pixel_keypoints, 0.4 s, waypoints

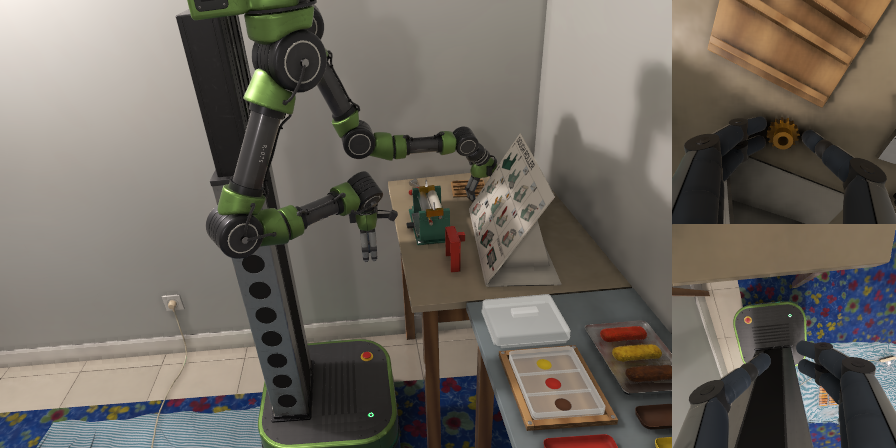R 95 80 1413, 11 88 47, -1 47 -88, 28, tips 0 -24 146, 12 22 147, -12 22 147. L 507 -89 1720, 12 86 50, 96 -23 15, 39, tips 0 29 145, 12 -27 146, -12 -27 146. Base. Camera 1659, -12 -86 -50

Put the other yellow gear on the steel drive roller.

R529485500532533503533548497t500500500i500500500m500500500 L646414501652458500638463501t500496500i500505500m500505500 B500500500
